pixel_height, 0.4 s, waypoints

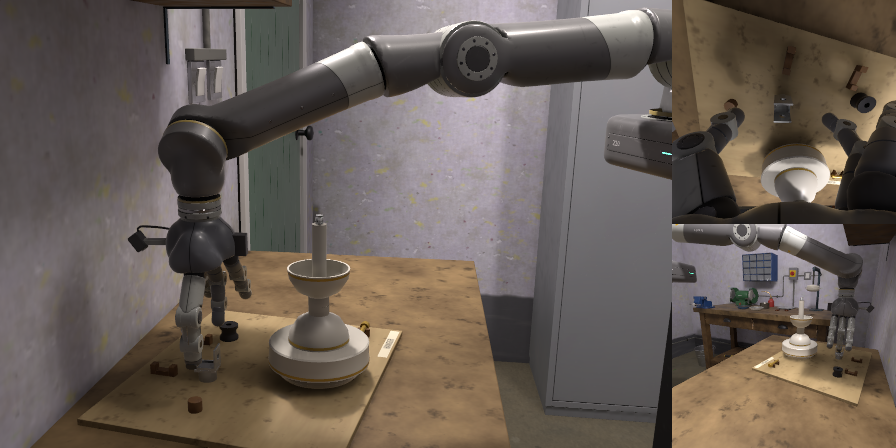R -187 396 940, 0 100 5, 10 -5 99, 108, tips 0 -67 176, 30 125 157, 0 64 178, -30 125 157. Camera 482, 0 24 97, 100 -1 0

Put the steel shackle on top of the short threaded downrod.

R205332082499500500499t500501500i500500500m500499500r500499501
